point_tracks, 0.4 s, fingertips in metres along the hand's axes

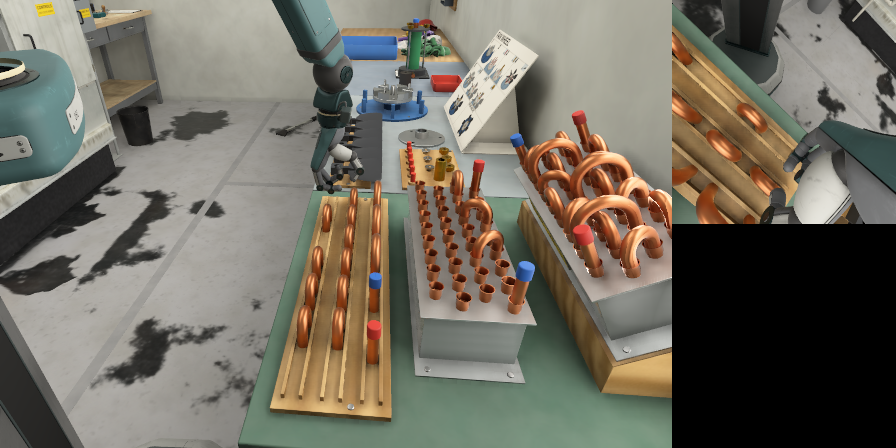R 28 -80 925, 60 70 37, -79 47 39, 13, tips 17 27 106, 17 67 108, 7 43 75. Base. Camera 468, -1 -85 -53
0: (312.9, 142.0, 0.880)
1: (354.2, 181.5, 0.919)
2: (341.7, 189.4, 0.931)
3 thumb: (0.017, 0.027, 0.106)
4 index: (0.017, 0.067, 0.108)
5 middle: (0.007, 0.043, 0.075)
base: (0.000, 0.000, 0.000)

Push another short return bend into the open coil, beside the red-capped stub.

0: (316.0, 145.7, 0.884)
1: (357.0, 184.8, 0.922)
2: (344.6, 192.7, 0.935)
3 thumb: (0.017, 0.027, 0.107)
